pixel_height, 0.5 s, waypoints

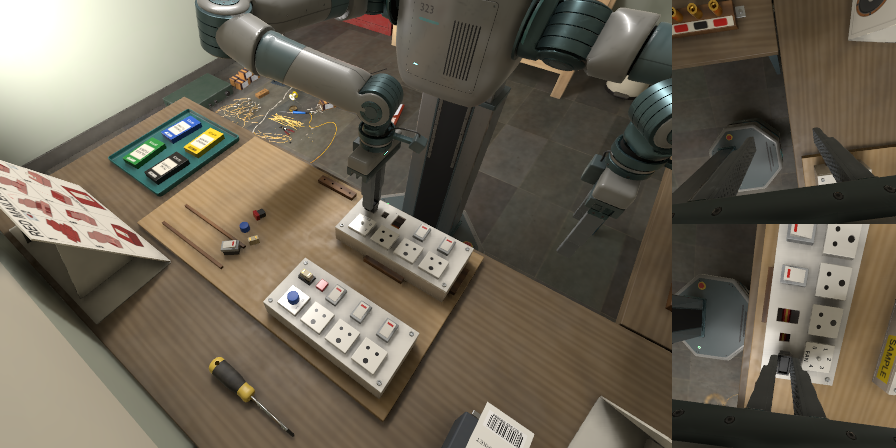R 65 632 563, 0 100 0, -60 0 -80, 20. L 431 560 410, 0 100 0, -60 0 -80, 90. Base. Camera 727, -2 79 62, 100 3 0

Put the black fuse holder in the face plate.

R371202083500500500480 L574231167 B500500500
